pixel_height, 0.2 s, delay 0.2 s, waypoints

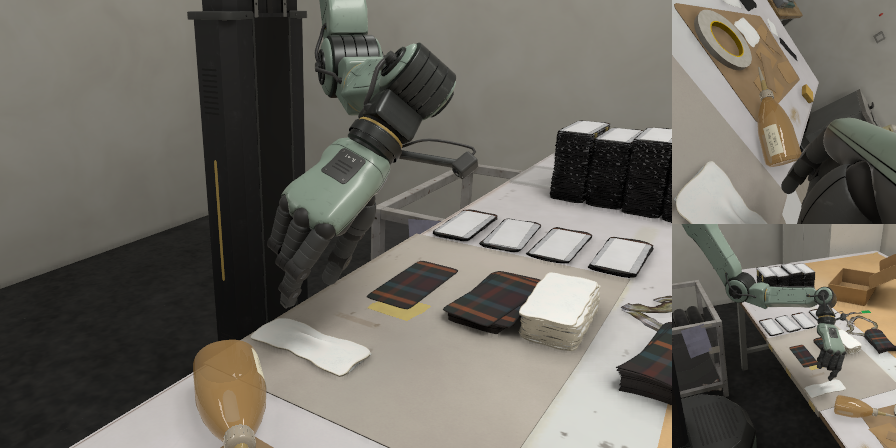R -29 300 649, -29 94 15, -57 -4 -82, 38, tips 19 16 149, 20 95 150, 8 52 89, -14 49 80. Camera 380, 0 33 94, 100 0 0

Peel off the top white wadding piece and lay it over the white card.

R310233130482498490501t500500500i500500500m500500500r500500499
